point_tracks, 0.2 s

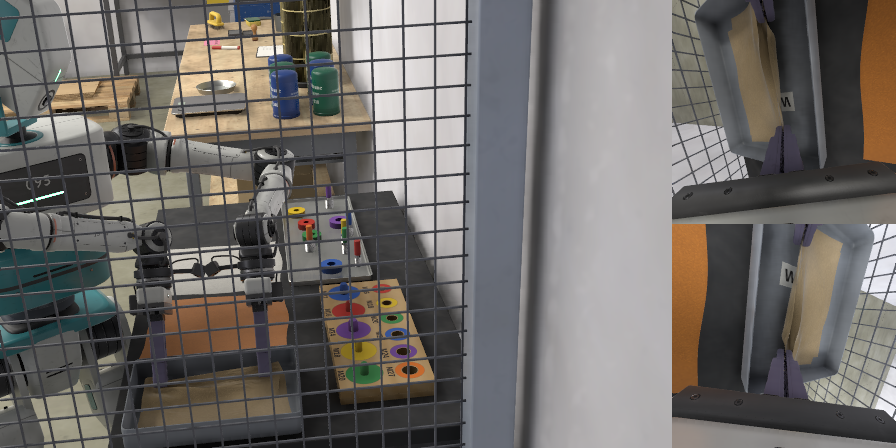R -317 283 1581, 9 99 -11, 7 -12 -99, 3. L -129 267 1597, 9 99 -11, -7 12 99, 2. Base. Camera 1756, -5 -92 -40
0: (155.1, 313.1, 1.595)
1: (160.4, 379.2, 1.592)
2: (158.8, 379.9, 1.570)
10: (258.8, 303.5, 1.610)
11: (264.2, 368.9, 1.608)
12: (264.1, 369.5, 1.586)
base: (0.000, 0.000, 0.000)

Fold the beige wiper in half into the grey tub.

0: (155.7, 313.2, 1.600)
1: (161.0, 379.0, 1.599)
2: (159.3, 379.8, 1.574)
10: (258.9, 303.6, 1.616)
11: (264.3, 368.8, 1.612)
12: (264.2, 369.3, 1.592)
